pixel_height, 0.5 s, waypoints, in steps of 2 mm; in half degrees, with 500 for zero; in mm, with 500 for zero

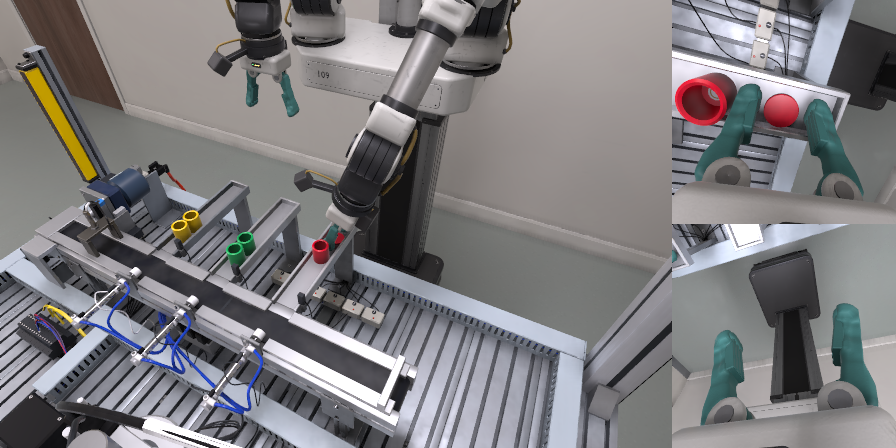R -122 324 647, 0 100 0, -88 0 47, 72. L -14 496 492, -30 94 16, 47 0 88, 35. Camera 1468, -2 69 72, 100 3 0

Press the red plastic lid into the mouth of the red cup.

R271103572500500500500 L335232486500500500484
